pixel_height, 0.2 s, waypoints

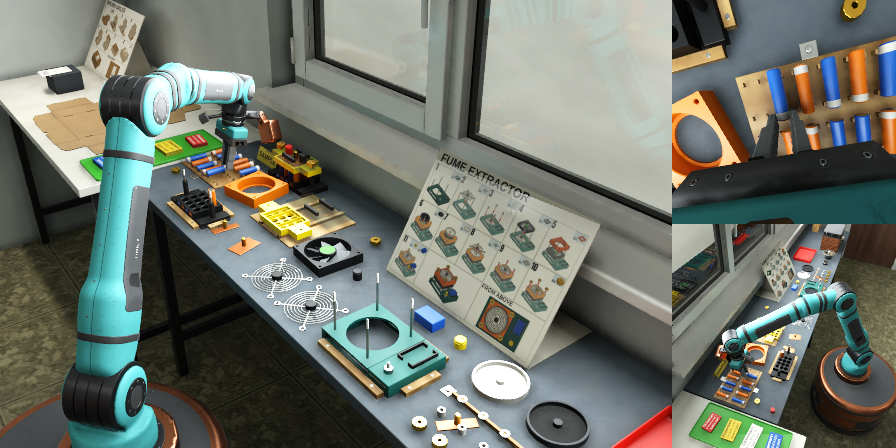R -333 855 1867, -20 97 -13, -57 0 82, 17. Base. Camera 894, -1 49 87, 100 2 0

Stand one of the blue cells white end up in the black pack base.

R222155073513510478483 B500500500
